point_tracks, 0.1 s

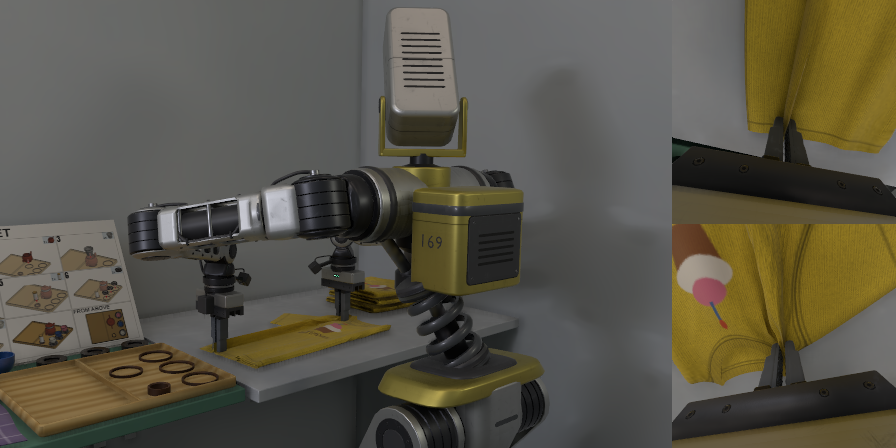R 16 235 1712, -1 99 11, -72 -8 69, 6. L -251 262 1438, -1 99 10, 71 8 -70, 5. Base. Camera 432, 1 -99 -11
0: (341.9, 268.5, 1.699)
1: (345.1, 315.5, 1.703)
2: (337.7, 313.7, 1.721)
10: (218.4, 289.6, 1.425)
11: (222.0, 345.7, 1.429)
12: (215.3, 343.2, 1.446)
base: (0.000, 0.000, 0.000)

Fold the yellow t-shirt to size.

0: (343.6, 265.1, 1.695)
1: (346.9, 312.3, 1.699)
2: (339.5, 310.5, 1.717)
10: (219.3, 286.5, 1.420)
11: (222.5, 342.5, 1.425)
12: (217.0, 340.6, 1.439)
